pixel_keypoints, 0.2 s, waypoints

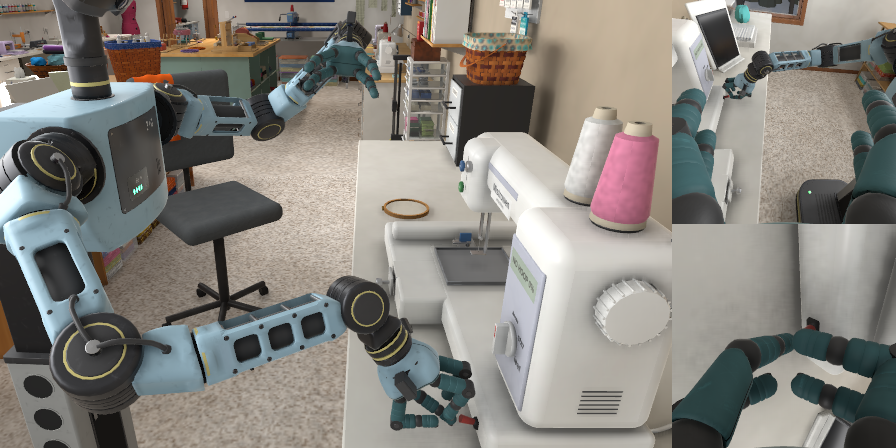R 157 271 731, 59 76 27, 80 -50 -32, 0, tips 1 2 132, 19 13 106, -19 13 106, -19 -13 106. L 11 -277 1004, -12 65 -75, -99 -13 4, 112, tips 19 66 131, 19 -66 131, -19 -66 131, -19 66 131. Camera 587, 0 -91 -41

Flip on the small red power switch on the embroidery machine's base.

R534654513577744514589735514t499501500i500500500m500500500r500500500 L510247500470279500537291500
